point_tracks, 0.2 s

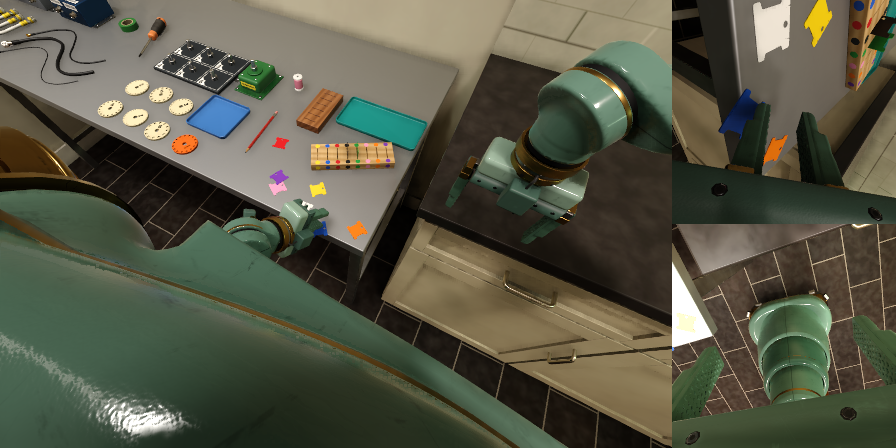R 237 -12 445, 0 48 88, 85 47 -25, 110. L -37 -12 657, 55 -23 80, 41 -76 -50, 24. Camera 605, 0 -47 -88
0: (536.6, 163.9, 0.339)
1: (448.8, 196.2, 0.461)
2: (531.8, 235.3, 0.429)
10: (281.5, 230.8, 0.561)
11: (322.4, 210.2, 0.646)
12: (315.0, 225.2, 0.668)

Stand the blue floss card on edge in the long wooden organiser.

0: (536.8, 163.9, 0.339)
1: (449.0, 196.2, 0.461)
2: (532.0, 235.3, 0.428)
10: (271.4, 245.6, 0.554)
11: (315.6, 218.0, 0.629)
12: (309.7, 232.5, 0.655)
